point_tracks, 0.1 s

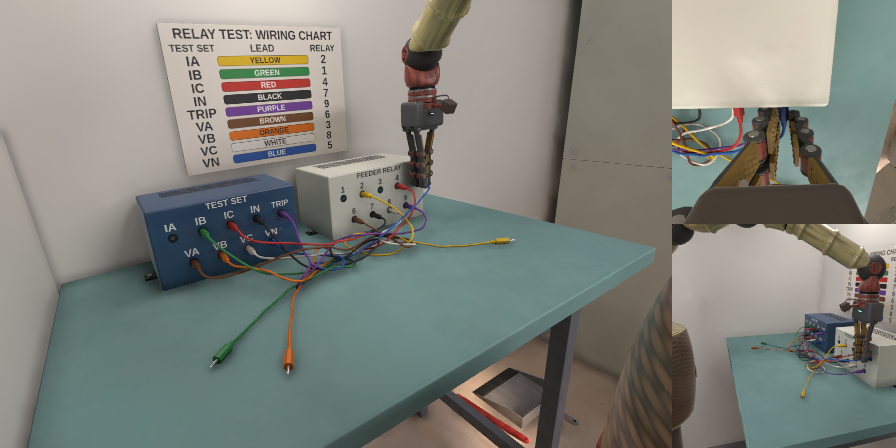R 210 -110 896, 8 95 31, 83 -24 50, 11. Base. Camera 309, -7 -94 -32
0: (421.4, 126.6, 0.858)
1: (417.3, 178.8, 0.888)
2: (426.4, 176.6, 0.903)
base: (0.000, 0.000, 0.000)

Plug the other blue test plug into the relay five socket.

0: (419.3, 125.4, 0.862)
1: (415.4, 177.0, 0.896)
2: (423.0, 175.1, 0.909)
